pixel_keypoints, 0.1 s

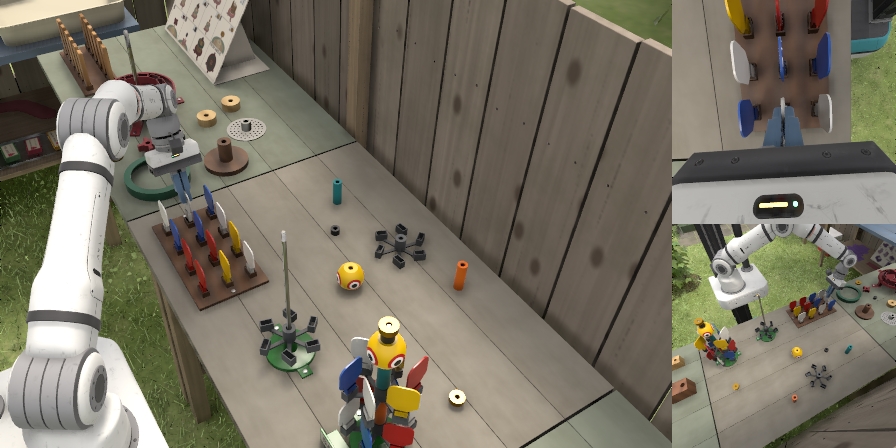R -343 -62 1523, 17 89 43, -85 35 -39, 2. Base. Camera 1939, 1 -73 -68

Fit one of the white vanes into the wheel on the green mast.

R333360477351434477344438478 B500500500
